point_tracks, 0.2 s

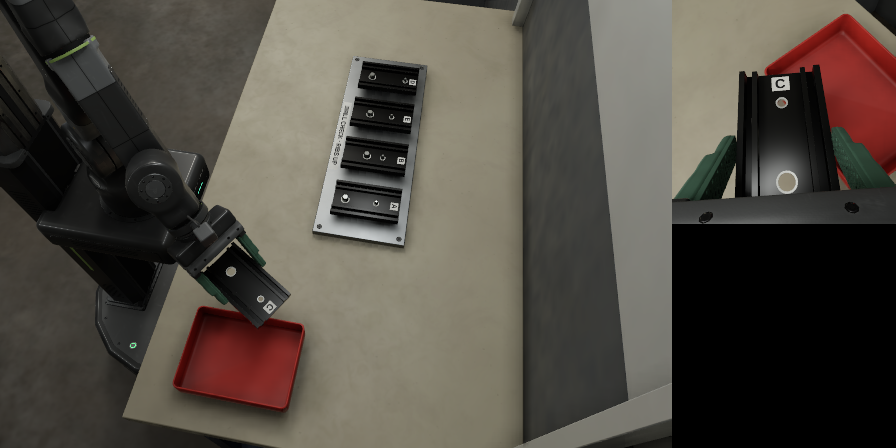R -165 93 878, 46 70 54, -66 68 -32, 79. Base. Camera 929, 0 -50 -87
0: (196.0, 228.3, 0.814)
1: (259.3, 256.8, 0.894)
2: (217.5, 298.2, 0.863)
base: (0.000, 0.000, 0.000)

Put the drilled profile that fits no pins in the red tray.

0: (185.9, 257.4, 0.802)
1: (248.5, 281.8, 0.884)
2: (219.9, 320.4, 0.853)
